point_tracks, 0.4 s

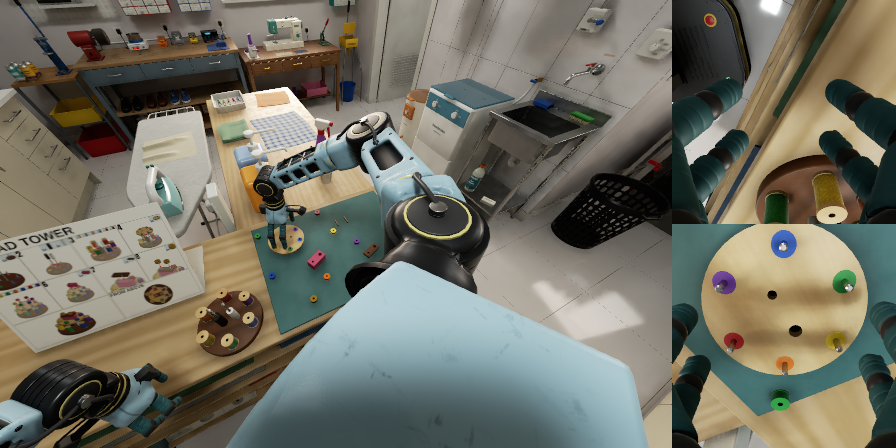R -182 25 775, 0 63 78, -9 77 -63, 101, tips 19 -59 131, 19 59 131, -19 59 131, -19 -58 131. L -375 371 477, 0 64 77, -78 -48 40, 48, tips 19 32 131, 19 -32 131, -19 -32 131, -19 32 131. Base. Head -60 50. Camera 682, 0 -63 -77
0: (275.4, 206.2, 0.682)
1: (286.3, 217.0, 0.813)
2: (278.1, 244.7, 0.737)
3: (0.019, -0.059, 0.131)
4: (0.019, 0.059, 0.131)
5: (-0.019, 0.059, 0.131)
6: (-0.019, -0.058, 0.131)
10: (116.7, 394.2, 0.385)
11: (151.9, 384.6, 0.491)
12: (166.8, 409.9, 0.464)
13: (0.019, 0.032, 0.131)
14: (0.019, -0.032, 0.131)
15: (-0.019, -0.032, 0.131)
16: (-0.019, 0.032, 0.131)
base: (0.000, 0.000, 0.000)
head: (-1.041, 0.881)

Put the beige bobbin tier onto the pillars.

0: (276.9, 210.2, 0.696)
1: (287.4, 220.1, 0.827)
2: (279.4, 247.7, 0.750)
6: (-0.019, -0.059, 0.132)
10: (116.6, 394.3, 0.385)
11: (151.9, 384.7, 0.491)
12: (166.8, 409.9, 0.464)
head: (-1.040, 0.881)
